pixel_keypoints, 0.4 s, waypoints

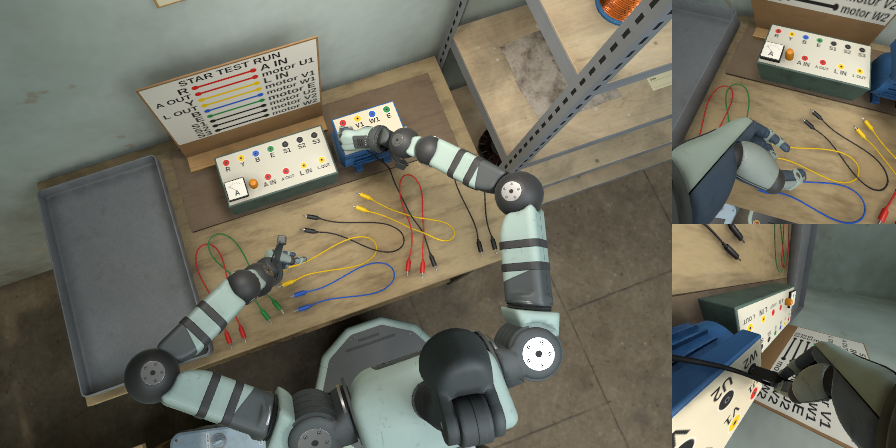R 27 -236 1355, -23 -52 82, -95 31 -7, 0, tips 7 39 103, 15 39 104, 5 38 54, -8 36 48. L -94 79 1274, 74 -2 67, 66 22 -72, 17, tips 12 -19 105, 13 -60 105, 6 -37 63, -9 -34 56. Base. Camera 2268, 0 -24 -97

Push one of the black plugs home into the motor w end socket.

R522390501516359501504365501t507480501i498516501m500499509r500498507 L419552500466551498455545502t500500500i500499500m500499500r501500499 B500500500
